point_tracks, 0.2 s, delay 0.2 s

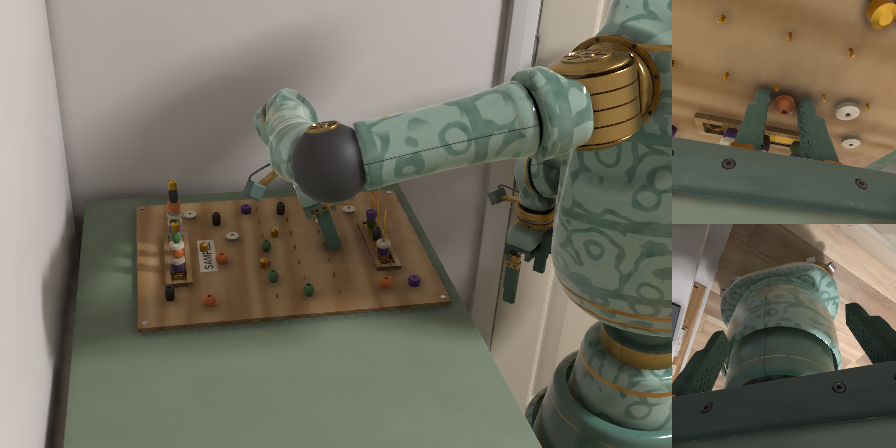R 332 99 1578, -3 86 50, 59 -39 71, 110. L -8 17 1402, 30 79 53, -19 -50 85, 28. Base. Camera 1583, 3 -86 -50
0: (533.6, 220.0, 1.518)
1: (507.1, 295.8, 1.532)
2: (539.6, 263.5, 1.624)
10: (305.0, 170.5, 1.338)
11: (326.9, 226.0, 1.422)
12: (332.7, 241.5, 1.382)
base: (0.000, 0.000, 0.000)

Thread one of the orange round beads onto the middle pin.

10: (304.7, 169.3, 1.337)
11: (328.3, 229.2, 1.409)
12: (330.7, 235.8, 1.392)
